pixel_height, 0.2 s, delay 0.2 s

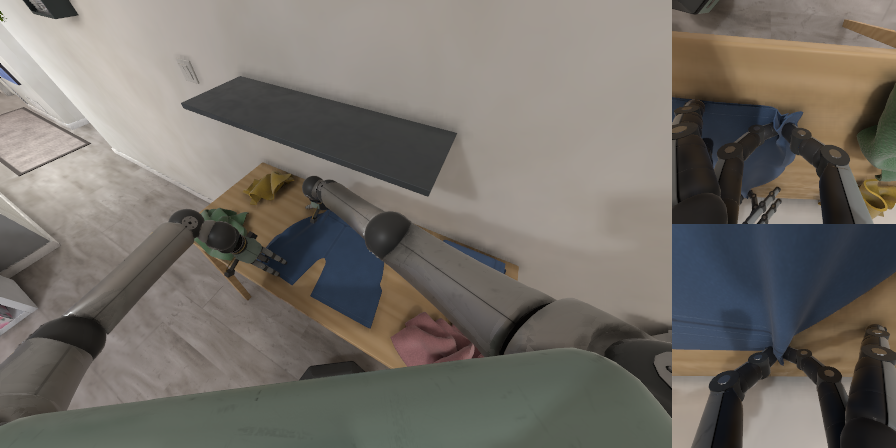R -31 705 634, 17 89 43, -94 1 35, 1, tips 0 -15 146, 23 91 139, 0 4 147, -23 90 140. L -266 704 399, 16 95 27, -86 0 51, 0, tips 0 6 145, 23 -89 139, 0 -11 147, -23 -89 139. Base. Head -6 52. Camera 724, 0 79 61, 100 0 0

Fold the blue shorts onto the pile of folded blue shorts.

R328207018500500501499t500528484i500497502m500461472r500499500 L260256022500500500500t500476484i500509505m500539475r500509505 B500500500 E500499
